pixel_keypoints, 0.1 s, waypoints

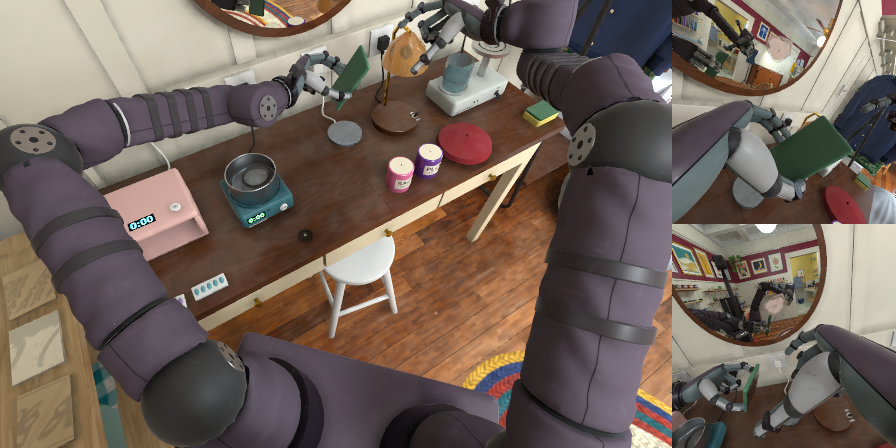R 154 -371 728, -79 31 53, -13 -93 34, 75, tips 15 -20 139, 15 104 140, 6 35 80, -9 32 71, -22 32 62. L 16 -334 821, 86 0 51, 22 91 -36, 64, tips 14 -2 140, 24 -80 141, 6 -81 140, -9 -37 57, -23 -36 52. Camera 779, 0 -55 -84

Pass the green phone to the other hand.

R611190536563268535553219526t500500500i500500500m500500500r500500500l500500500 L476274497529298481523263471t502471497i499516497m500514497r500500500l500501500
